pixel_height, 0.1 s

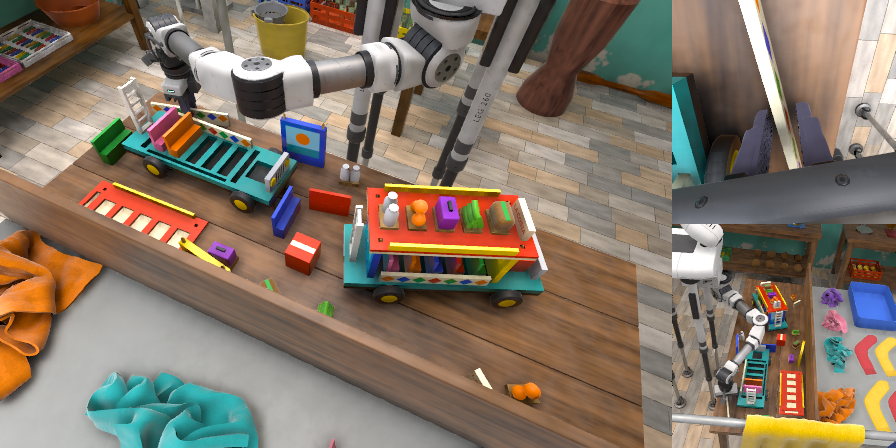R -357 692 836, 0 100 0, 15 0 99, 24. Base. Camera 721, 5 82 57, 100 -6 0

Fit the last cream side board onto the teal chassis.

R190111029500500500476 B500500500
